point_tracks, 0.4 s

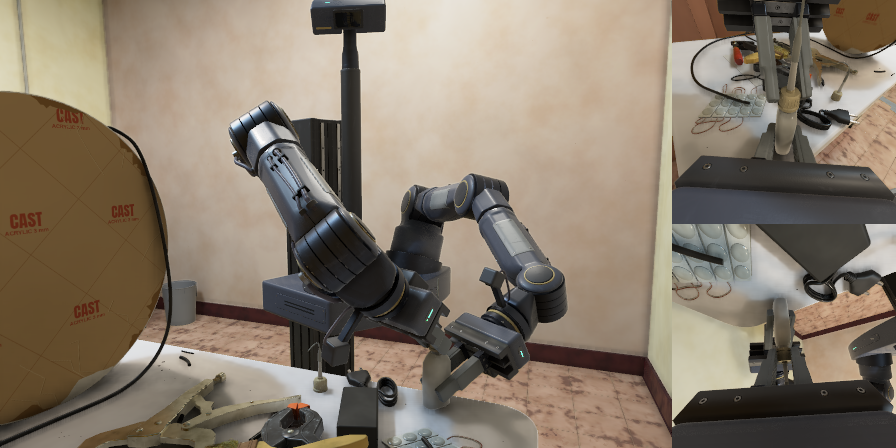R 130 157 616, 58 58 57, -64 -11 76, 19. L 139 222 630, -79 52 -33, -44 -10 89, 22. Camera 326, -2 -99 -12
0: (385.7, 296.4, 0.547)
1: (444.3, 344.3, 0.601)
2: (420.9, 335.5, 0.630)
10: (495.5, 332.5, 0.669)
11: (426.9, 378.5, 0.649)
12: (446.6, 391.3, 0.611)

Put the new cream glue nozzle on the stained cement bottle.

0: (371.4, 292.2, 0.570)
1: (438.4, 344.8, 0.602)
2: (423.3, 335.5, 0.633)
10: (495.7, 333.1, 0.669)
11: (428.0, 379.3, 0.646)
12: (445.5, 390.8, 0.613)
